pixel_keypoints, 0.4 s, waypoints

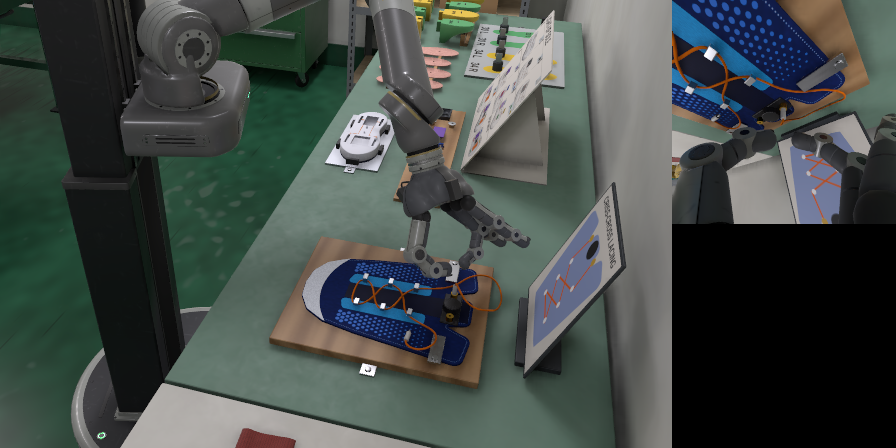R 199 76 1106, 29 95 12, 87 -31 39, 18, tips 0 -21 158, 30 123 158, 0 20 160, -30 123 159. Base. Camera 1566, 2 -82 -57

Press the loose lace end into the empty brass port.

R604459439600565476619559467t500500500i500502499m500500500r500502498 B500500500
